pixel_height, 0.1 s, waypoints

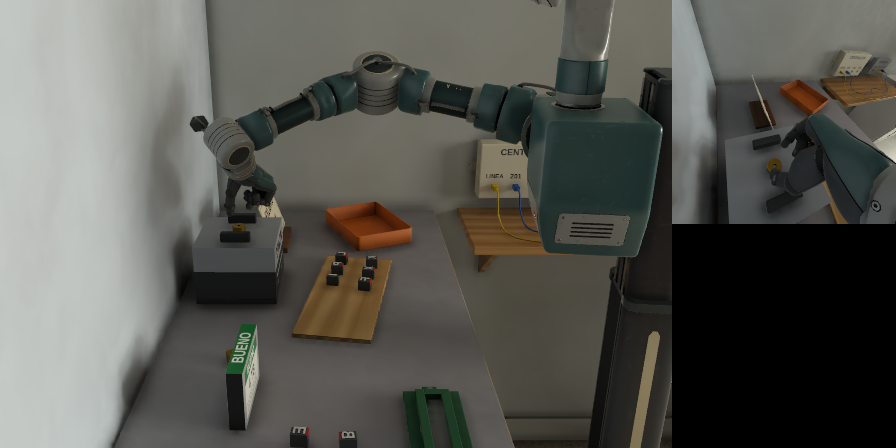R -198 506 1387, -32 91 26, 64 1 77, 22, tips 15 21 124, 16 73 125, 6 44 74, -10 41 66, -21 39 60. Base. Camera 690, 0 37 93, 100 1 0

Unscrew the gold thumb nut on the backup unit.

R240215163500498500492t501510498i500490498m500500499r500500498l501500499 B499500500
